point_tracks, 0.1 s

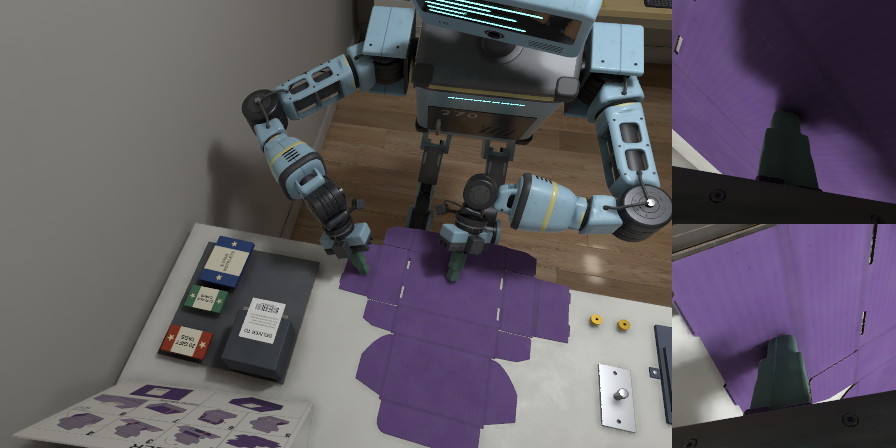R 66 107 1095, 43 75 50, 84 -12 -54, 0. L 274 119 1068, -19 91 36, 91 2 42, 0. Base. Camera 1812, -7 -55 -83
0: (341.3, 230.5, 1.035)
1: (358.9, 267.7, 1.101)
2: (366.2, 267.2, 1.090)
10: (467.3, 227.2, 1.024)
11: (455.5, 273.7, 1.072)
12: (448.7, 273.9, 1.063)
base: (0.000, 0.000, 0.000)

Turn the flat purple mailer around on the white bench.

0: (341.8, 231.5, 1.039)
1: (359.3, 268.1, 1.106)
2: (366.5, 267.6, 1.096)
10: (466.8, 227.8, 1.028)
11: (455.1, 273.6, 1.078)
12: (448.3, 273.9, 1.070)
